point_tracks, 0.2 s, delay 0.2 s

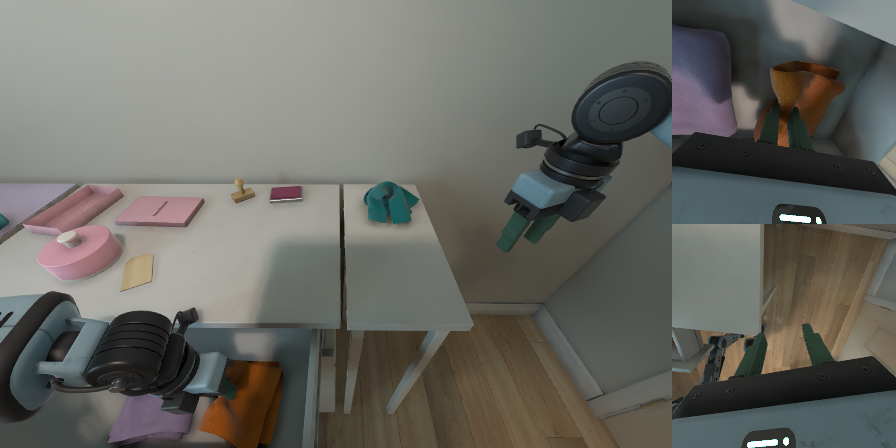R 302 24 403, -1 74 67, 94 -22 25, 50. L -202 305 446, 25 71 66, 97 -18 -17, 13. Base. Head 0 42. Camera 1243, 0 -74 -67
0: (565.9, 173.8, 0.322)
1: (502.6, 242.9, 0.394)
2: (535.0, 233.0, 0.412)
10: (179.3, 370.3, 0.367)
11: (231.8, 390.7, 0.443)
12: (215.4, 392.0, 0.449)
base: (0.000, 0.000, 0.000)
head: (-0.001, 0.734)

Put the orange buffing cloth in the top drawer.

0: (565.8, 174.0, 0.323)
1: (502.5, 243.0, 0.395)
2: (534.9, 233.0, 0.412)
10: (176.6, 371.4, 0.370)
11: (227.7, 391.7, 0.446)
12: (214.4, 392.7, 0.451)
